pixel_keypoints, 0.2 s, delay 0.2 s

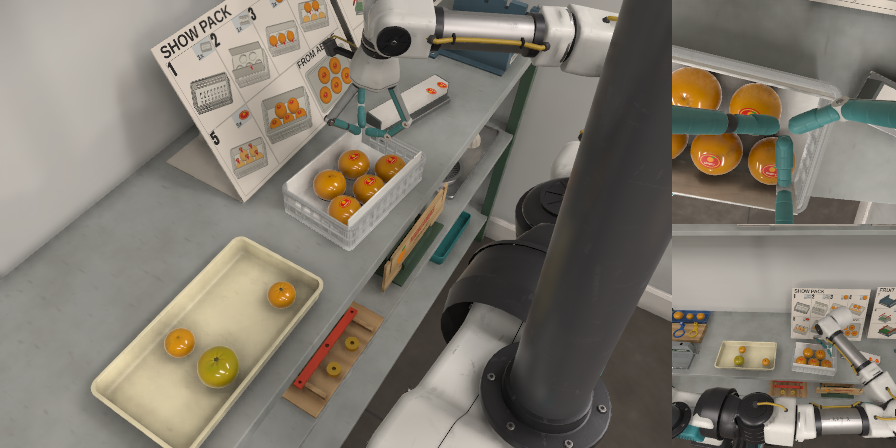R 45 -156 1078, -11 58 81, 82 -41 41, 10, tips 0 -11 167, 9 6 168, -10 6 168. Base. Camera 1628, 1 -65 -76

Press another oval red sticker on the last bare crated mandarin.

R578248564566330556567319558t500501500i501500500m500500500 B500500500
